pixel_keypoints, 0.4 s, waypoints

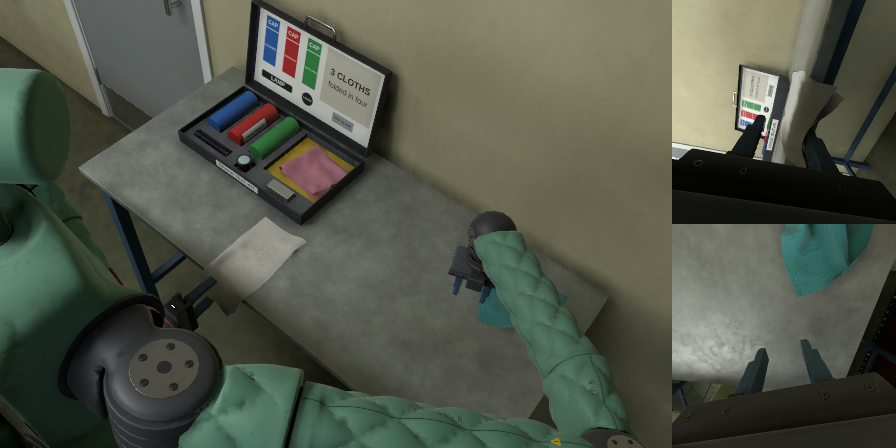R 283 145 1333, -3 61 79, 94 29 -18, 46. L -296 156 1507, 64 -60 48, -3 61 80, 52. Base. Camera 1317, 3 -61 -79

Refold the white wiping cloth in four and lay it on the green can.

R644553500 L339648504378608501375588506 B500500500
